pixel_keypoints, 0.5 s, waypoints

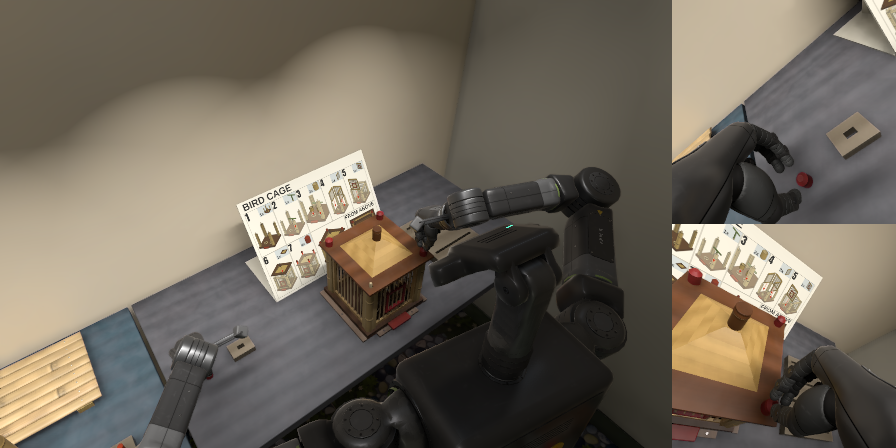R 218 48 1080, 2 73 69, -33 -64 69, 1, tips 15 37 125, 24 53 126, 7 54 125, -10 40 66, -21 39 60. L -311 333 1039, 3 73 68, 57 55 -61, 27, tips 15 -26 124, 23 -67 125, 6 -68 126, -10 -40 66, -21 -39 59. Base. Camera 1013, -2 -73 -68

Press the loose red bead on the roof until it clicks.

R593480511588538512585532507t501513496i498493498m500494498r500500497l501500497 L356666499373721497364697501t500501500i500499500m500499500r500500500l500500500
